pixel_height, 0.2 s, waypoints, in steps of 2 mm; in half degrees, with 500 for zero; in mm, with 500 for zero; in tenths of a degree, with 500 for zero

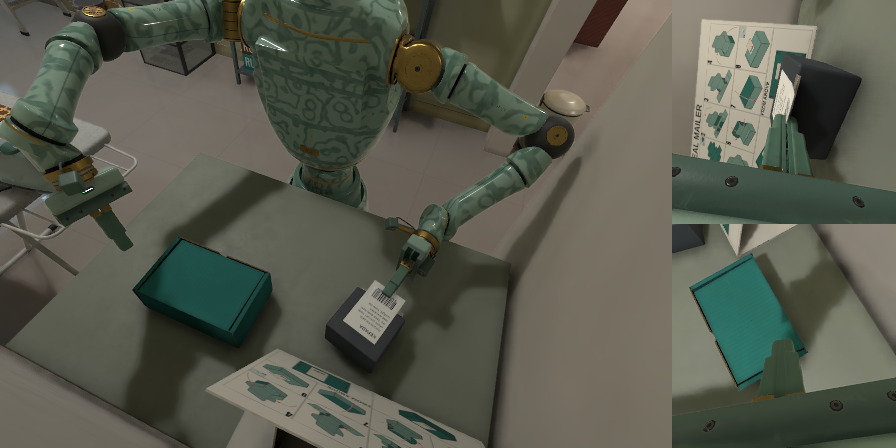R -337 540 360, 38 85 -37, -64 -5 -77, 0. L 154 671 348, -60 15 -78, 9 99 12, 0. Base. Camera 1532, 5 79 61, 100 -6 0

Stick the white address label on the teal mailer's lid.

R123242496500500500500 L388291429500500500500 B500500500
